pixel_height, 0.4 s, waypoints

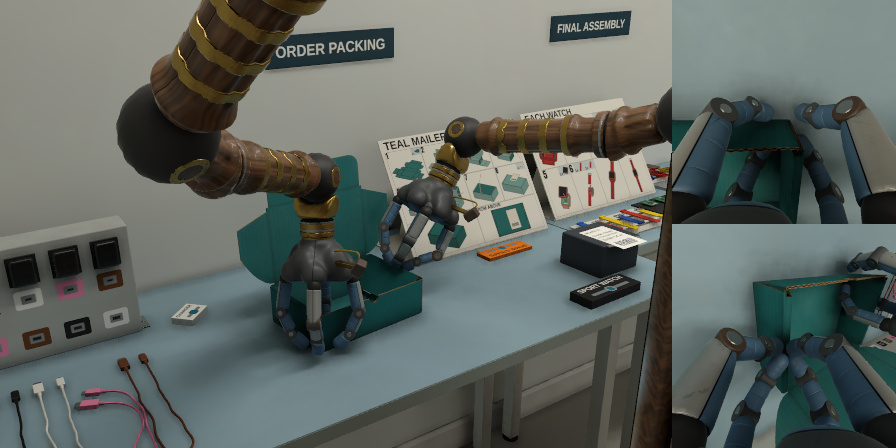R 105 508 1181, -50 81 -30, -86 -45 23, 10, tips 0 -15 174, 14 4 176, 2 15 176, -7 1 169. L -48 565 989, -1 98 -19, -11 -19 -98, 42, tips 0 31 179, 31 0 179, 0 -30 178, -30 0 179. Base. Camera 590, -1 34 94, 100 4 0

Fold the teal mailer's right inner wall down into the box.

R396265075500500499514t500477511i492496496m498494497r492500501 L321342017498500500535t500500500i500500500m503465509r500500500 B500500500
